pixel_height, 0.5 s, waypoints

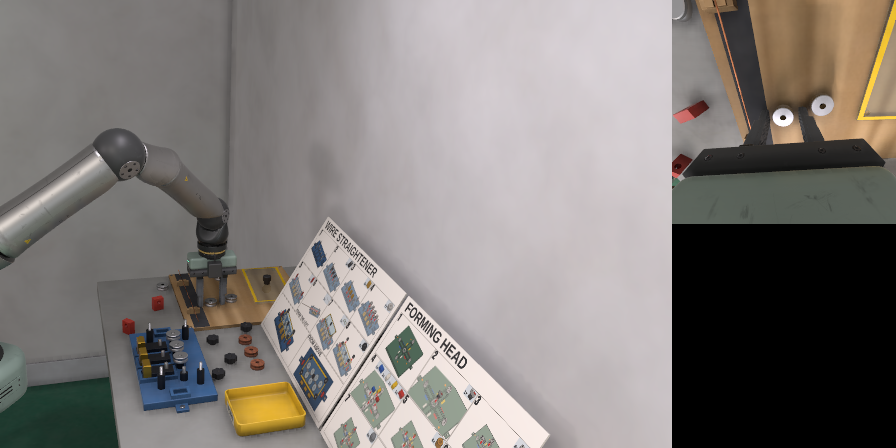R -249 794 1626, 0 100 0, 94 0 34, 41. Base. Camera 807, 2 33 94, 100 -7 0

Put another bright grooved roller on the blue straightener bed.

R210295022500502500474 B500500500
